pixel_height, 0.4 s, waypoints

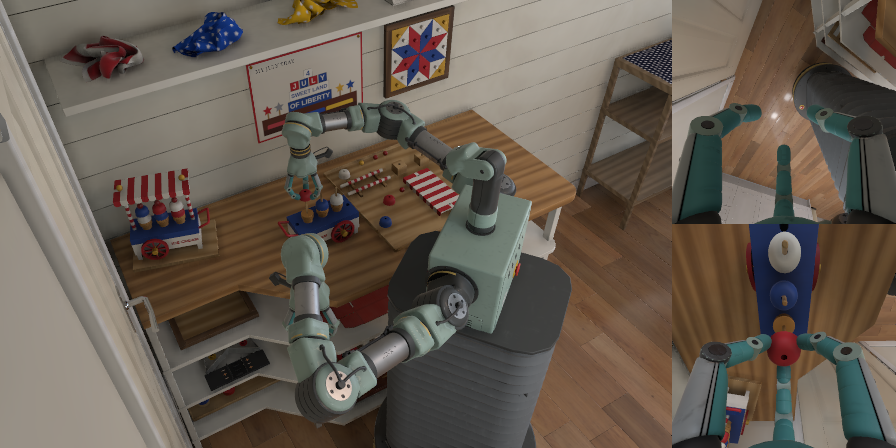R -147 1191 1420, 1 100 -1, -3 0 -100, 34, tips 0 -25 146, 22 12 146, -22 12 146. L -103 1117 858, 0 100 0, 1 0 100, 60, tips 0 38 147, 33 -18 146, -33 -19 147. Base. Camera 1395, -3 68 73, 100 4 0

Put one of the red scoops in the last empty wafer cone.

R305202164500500500486t500511496i484492493m516492493 L312325278500500500501t500500499i500500500m500501500
